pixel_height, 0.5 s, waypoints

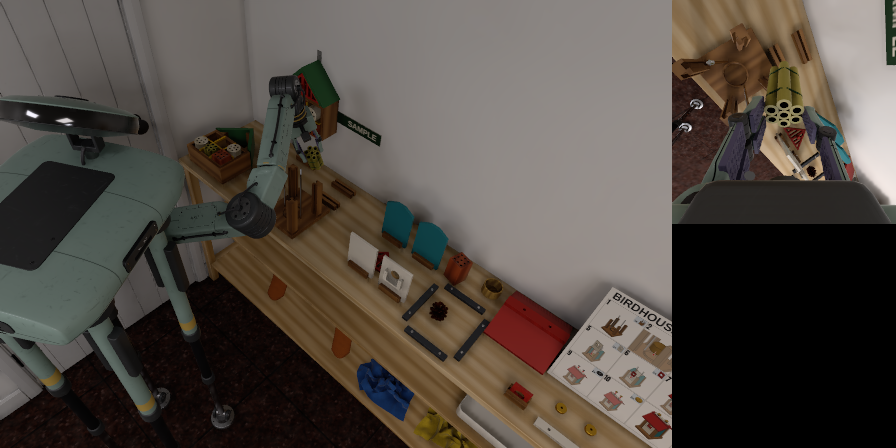R -26 884 1131, 29 94 16, 90 -33 30, 46. Base. Camera 1187, 4 73 68, 100 -6 0

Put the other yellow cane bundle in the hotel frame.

R276121295528558522490 B500500500
